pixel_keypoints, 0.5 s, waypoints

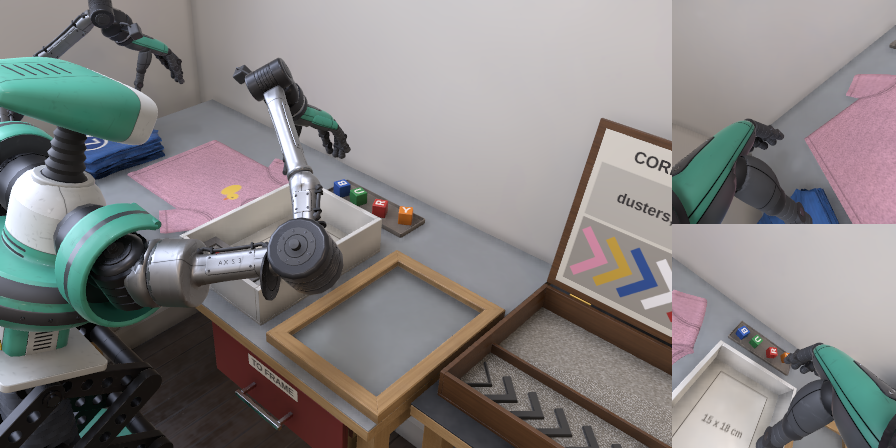R -50 -125 1366, -2 83 56, 72 -38 58, 96, tips 15 -11 123, 21 105 124, 4 105 125, -13 105 122, -28 104 103. L -418 -329 1676, -2 83 56, -72 38 -58, 96, tips 15 11 123, 21 -105 124, 4 -105 125, -12 -106 122, -28 -104 103. Base. Camera 873, 2 -83 -56

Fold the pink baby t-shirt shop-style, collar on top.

R462299540449391548477374530t500524501i500477501m500476500r500476500l500481506 L331231506323310512350298499t500476501i500523501m500524500r500524500l500519506 B500500500
